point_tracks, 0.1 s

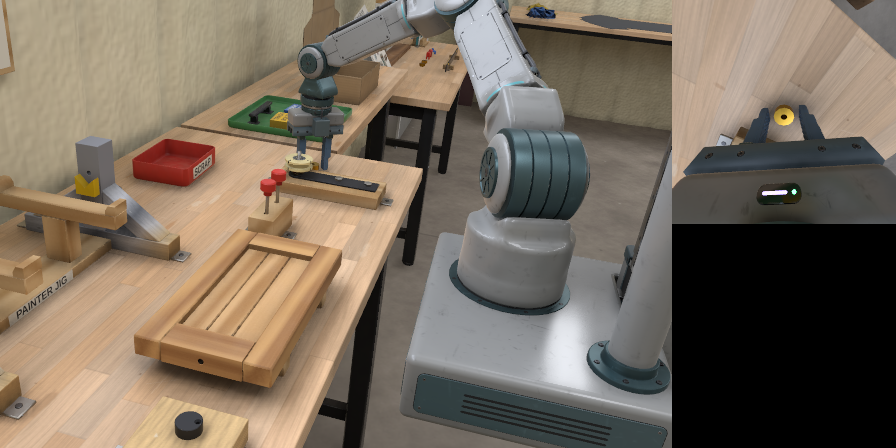R -50 -129 1402, -8 90 44, 94 -9 34, 42. Base. Camera 514, 8 -90 -44
0: (315.4, 109.6, 1.349)
1: (298.4, 164.2, 1.391)
2: (325.4, 162.6, 1.412)
base: (0.000, 0.000, 0.000)

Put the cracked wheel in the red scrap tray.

0: (315.5, 105.0, 1.344)
1: (298.3, 159.9, 1.386)
2: (325.5, 158.5, 1.407)
